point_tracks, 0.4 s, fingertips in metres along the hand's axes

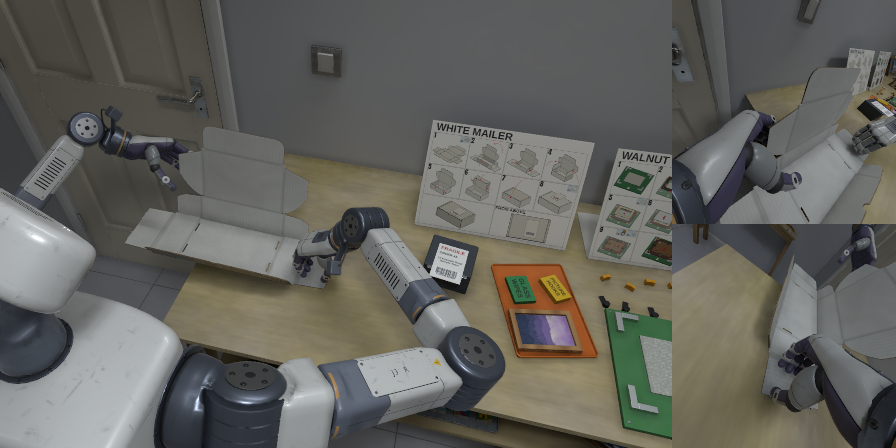R -48 112 1104, -1 68 73, -91 -31 27, 31, tips 14 24 124, 21 71 125, 4 69 126, -12 70 121, -27 72 109. L -349 -107 1136, 61 78 14, -53 53 -66, 61, tips 15 -10 124, 21 -87 126, 4 -84 125, -13 -84 122, -28 -87 109. Base. Camera 894, 2 -69 -72
0: (312.2, 237.8, 1.016)
1: (323.6, 277.3, 1.097)
2: (303.0, 269.4, 1.111)
3 thumb: (0.014, 0.024, 0.124)
4 index: (0.021, 0.071, 0.125)
5 middle: (0.004, 0.069, 0.126)
6 ring: (-0.012, 0.070, 0.121)
7 little: (-0.027, 0.072, 0.109)
10: (148.4, 133.9, 1.119)
11: (169.7, 184.6, 1.109)
12: (195.4, 168.1, 1.163)
13 thumb: (0.015, -0.010, 0.124)
14 index: (0.021, -0.087, 0.126)
15 middle: (0.004, -0.084, 0.125)
16 ring: (-0.013, -0.084, 0.122)
17 little: (-0.028, -0.087, 0.109)
base: (0.000, 0.000, 0.000)

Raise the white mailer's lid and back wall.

0: (313.3, 241.1, 1.024)
1: (327.2, 281.3, 1.102)
2: (301.9, 271.6, 1.120)
3 thumb: (0.014, 0.015, 0.125)
4 index: (0.021, 0.076, 0.126)
5 middle: (0.005, 0.071, 0.125)
10: (148.3, 134.7, 1.094)
11: (156.2, 192.0, 1.094)
12: (190.7, 176.4, 1.139)
13 thumb: (0.015, -0.007, 0.124)
14 index: (0.021, -0.088, 0.126)
15 middle: (0.004, -0.088, 0.125)
16 ring: (-0.013, -0.088, 0.122)
17 little: (-0.028, -0.089, 0.109)
